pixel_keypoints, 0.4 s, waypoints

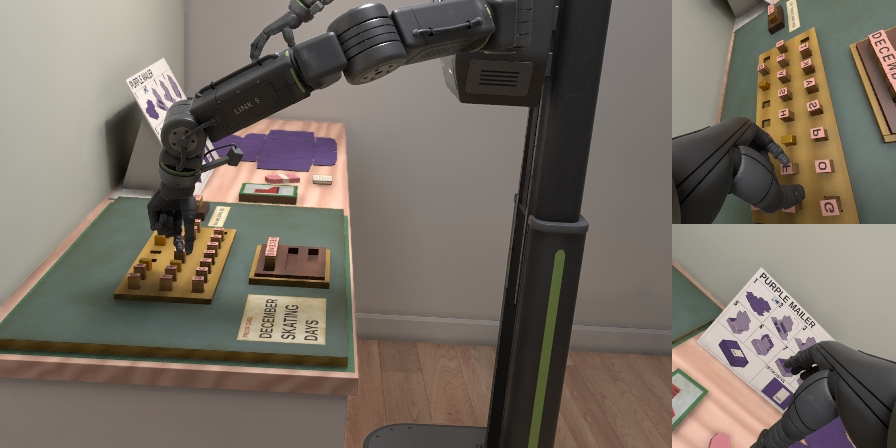R -140 -378 1984, -6 95 30, -100 -5 -2, 81, tips 13 -10 103, 18 89 104, 3 90 105, -11 90 102, -24 88 86. L -242 35 1356, 11 99 3, 51 -3 -86, 15, tips 13 -20 105, 12 -59 105, 6 -37 62, -8 -34 55, -18 -33 50. Base. Camera 1343, 6 -95 -30

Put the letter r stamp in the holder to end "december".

R441178500461258500418255500 L301431448319543482294543463t500500500i500500500m500500500r500500499l501500501 B500500500
